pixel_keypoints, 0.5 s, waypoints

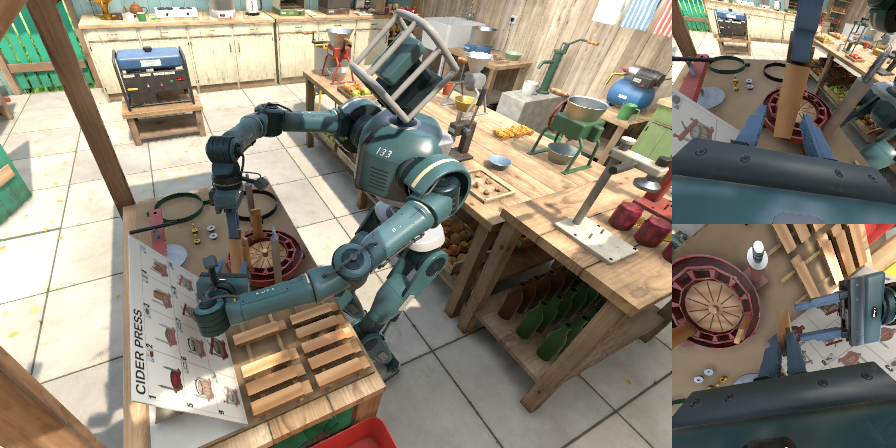R -257 19 877, -1 90 43, 7 43 -90, 9. L -263 107 878, -9 -37 92, 99 5 12, 48. Base. Camera 846, 5 -77 -64

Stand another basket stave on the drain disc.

R409458558416510571415517584 L393608478418612486391590495 B500500500
